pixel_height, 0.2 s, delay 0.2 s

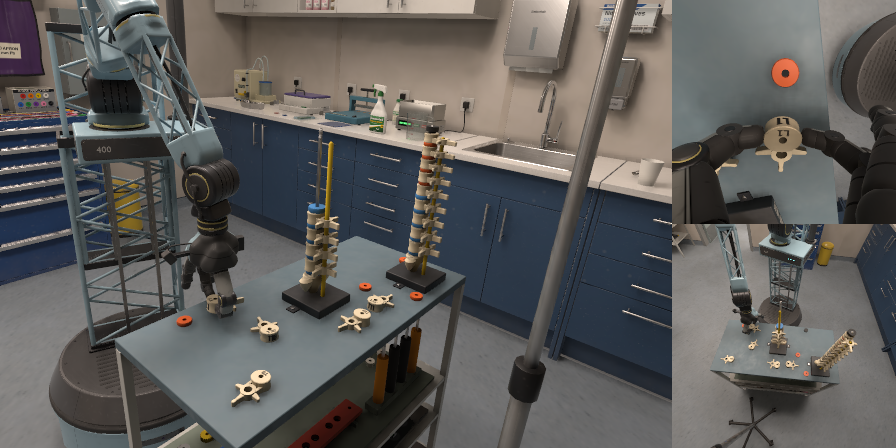R -230 532 845, -2 100 3, -56 -3 83, 39, tips 0 -34 157, 30 108 169, 0 29 160, -30 108 169. Camera 557, 2 36 93, 100 -6 0

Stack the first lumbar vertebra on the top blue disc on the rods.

R213292053500500500485t500505498i500490506m500493497r500488507
